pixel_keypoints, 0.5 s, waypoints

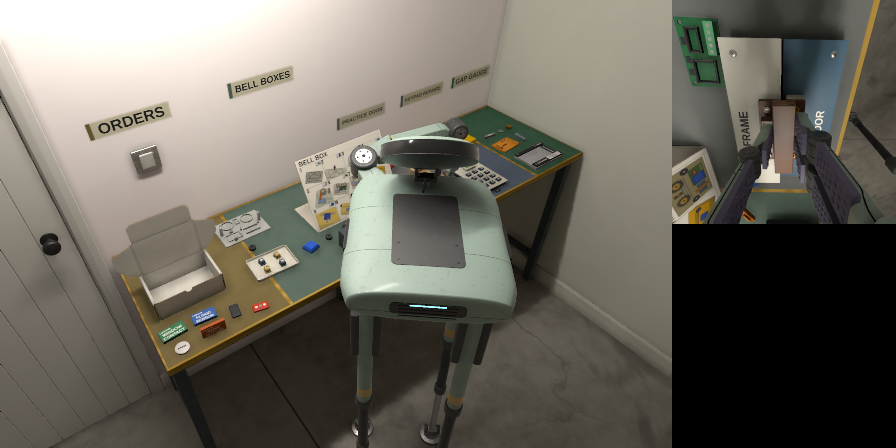R 404 -141 1888, -12 81 57, 58 53 -63, 22. Base. Camera 1221, -2 -76 -65

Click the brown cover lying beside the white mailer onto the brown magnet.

R610405499599443497605448501 B500500500
